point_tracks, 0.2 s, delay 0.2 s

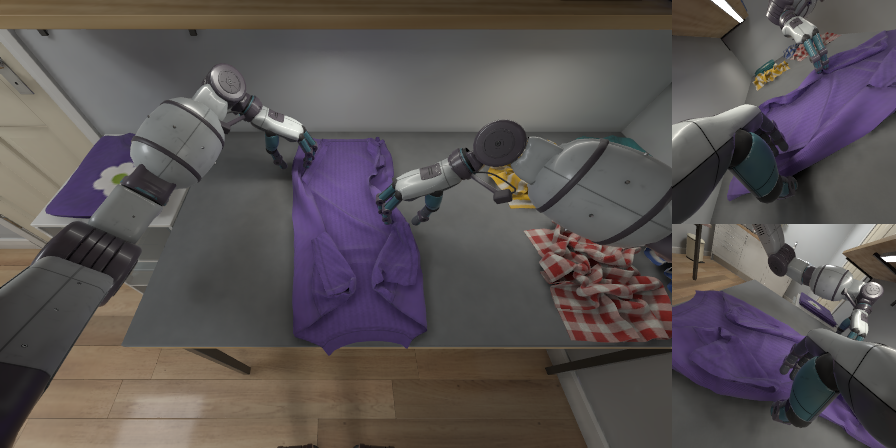R 163 -15 649, -10 58 81, -99 -12 -4, 50, tips 21 23 153, 30 93 155, 5 94 154. L -121 -179 771, 10 58 80, -99 11 5, 46, tips 21 -25 153, 30 -91 154, 6 -92 154. Base. Head 0 54. Camera 1366, 0 -58 -81
0: (419.3, 182.0, 0.552)
1: (415.7, 218.5, 0.650)
2: (387.7, 215.0, 0.647)
3: (0.021, 0.023, 0.153)
4: (0.030, 0.093, 0.155)
5: (0.005, 0.094, 0.154)
10: (282.8, 125.2, 0.674)
11: (282.3, 162.9, 0.773)
12: (304.7, 160.2, 0.770)
13: (0.021, -0.025, 0.153)
14: (0.030, -0.091, 0.154)
15: (0.006, -0.092, 0.154)
base: (0.000, 0.000, 0.000)
head: (0.000, 0.948)

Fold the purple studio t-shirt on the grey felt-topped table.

0: (417.2, 187.9, 0.566)
1: (414.1, 222.6, 0.664)
2: (386.6, 219.3, 0.661)
10: (283.4, 128.2, 0.682)
11: (282.8, 165.2, 0.780)
12: (305.1, 162.5, 0.777)
head: (0.000, 0.947)
